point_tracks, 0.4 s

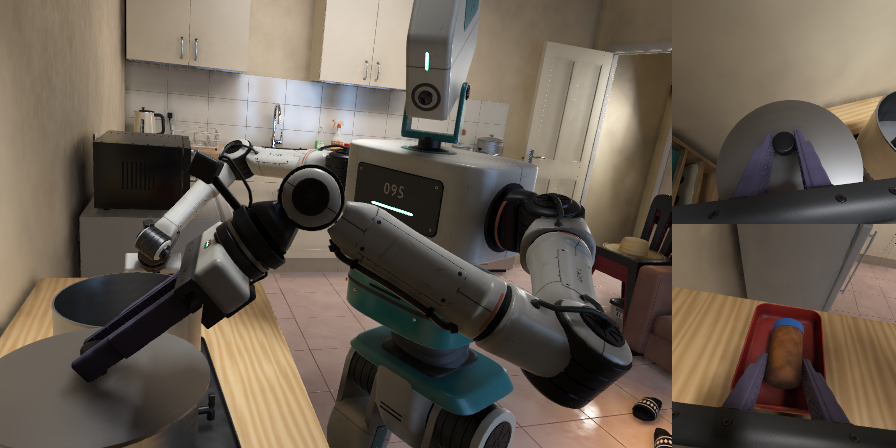R -493 171 1365, -29 49 82, 95 1 32, 49. L -233 126 490, -81 58 0, -19 -27 94, 31. Base. Camera 585, 10 -96 -25
0: (152.7, 267.6, 1.267)
1: (139.4, 286.3, 1.354)
2: (166.5, 285.6, 1.377)
10: (196.2, 280.7, 0.490)
11: (102.0, 339.9, 0.514)
12: (88.7, 366.5, 0.466)
base: (0.000, 0.000, 0.000)

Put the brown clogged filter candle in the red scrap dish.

0: (152.6, 267.9, 1.267)
1: (137.4, 286.7, 1.353)
2: (168.4, 285.9, 1.378)
10: (196.5, 280.2, 0.490)
11: (98.5, 346.7, 0.500)
12: (93.2, 357.5, 0.480)
